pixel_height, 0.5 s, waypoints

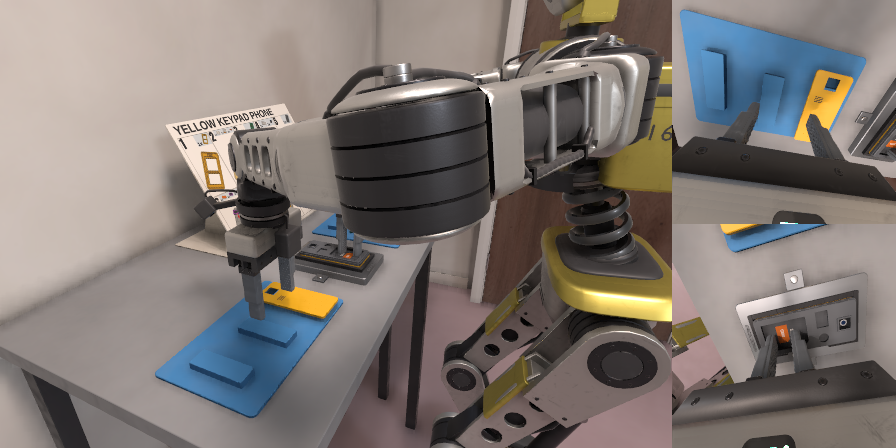R 19 329 653, -4 99 -10, -90 0 43, 20. L -99 310 467, 0 100 0, 43 0 90, 66. Base. Camera 362, -1 39 92, 100 2 0

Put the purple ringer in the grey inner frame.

R361228054504443500500 B500500500
